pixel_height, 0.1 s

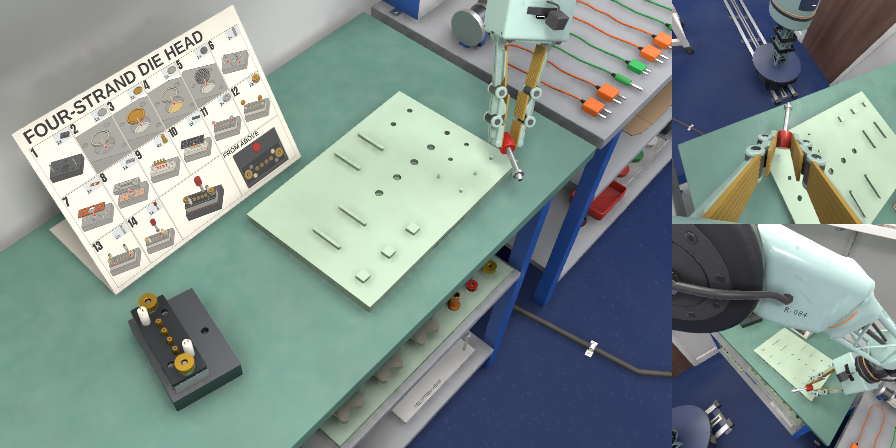R 301 938 928, -8 87 -48, -96 -19 -19, 26. Camera 1041, 0 79 61, 100 0 0

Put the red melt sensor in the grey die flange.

R487138112501488517474
